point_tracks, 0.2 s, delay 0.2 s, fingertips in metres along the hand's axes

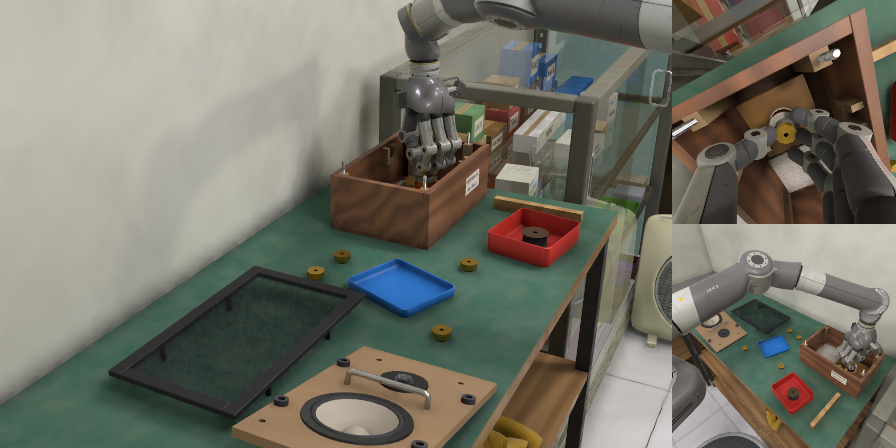R 178 -123 1732, 4 93 36, 53 28 -80, 24, tips 0 -22 176, 30 17 176, 0 25 178, -30 17 177. Base. Camera 683, -1 -91 -41
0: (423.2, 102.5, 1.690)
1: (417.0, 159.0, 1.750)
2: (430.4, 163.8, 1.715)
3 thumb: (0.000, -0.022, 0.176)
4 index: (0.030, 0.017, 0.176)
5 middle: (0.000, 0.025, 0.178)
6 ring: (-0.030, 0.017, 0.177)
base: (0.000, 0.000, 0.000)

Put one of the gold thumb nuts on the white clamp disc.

0: (423.6, 103.3, 1.687)
1: (415.2, 159.4, 1.749)
2: (433.5, 164.5, 1.713)
3 thumb: (0.000, -0.026, 0.176)
4 index: (0.030, 0.021, 0.176)
5 middle: (0.000, 0.029, 0.179)
6 ring: (-0.030, 0.021, 0.177)
